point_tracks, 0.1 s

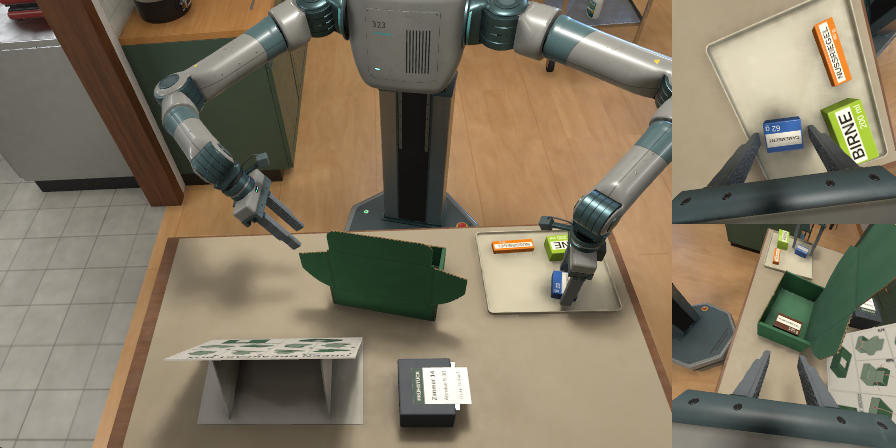R -94 24 1241, 64 59 50, -6 68 -73, 51. L 542 139 1248, 10 62 78, 25 -77 59, 87. Base. Camera 1138, -10 -63 -77
0: (258.4, 202.2, 1.181)
1: (296.5, 223.1, 1.267)
2: (293.0, 244.1, 1.216)
10: (578.2, 252.7, 1.155)
11: (565.3, 263.7, 1.280)
12: (565.3, 301.8, 1.217)
base: (0.000, 0.000, 0.000)

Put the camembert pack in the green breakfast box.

0: (258.4, 202.3, 1.181)
1: (296.5, 223.1, 1.267)
2: (293.0, 244.2, 1.216)
10: (578.3, 252.8, 1.155)
11: (565.3, 269.0, 1.271)
12: (565.3, 296.1, 1.226)
